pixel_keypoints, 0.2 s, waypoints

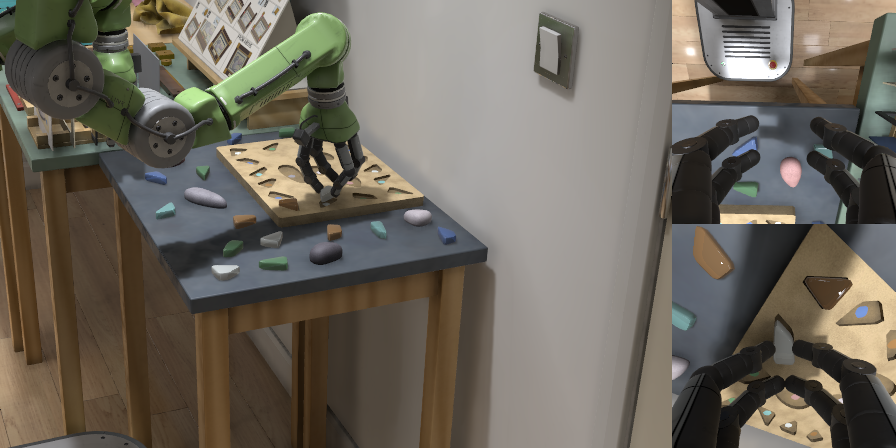R -5 -70 1847, 6 84 55, -86 -24 45, 14, tips 18 -15 147, 18 15 147, -18 8 144, -18 -7 144. L -380 -161 1944, -1 91 42, -40 -39 83, 47, tips 18 32 147, 18 -31 147, -18 -31 147, -18 31 147. Base. Camera 757, 2 -91 -42

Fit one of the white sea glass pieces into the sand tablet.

R490340500501438502490433498t500506498i500491497m500500500r500501500 L277261500277350501286371499i500500500m500500500r500500500 B500500500
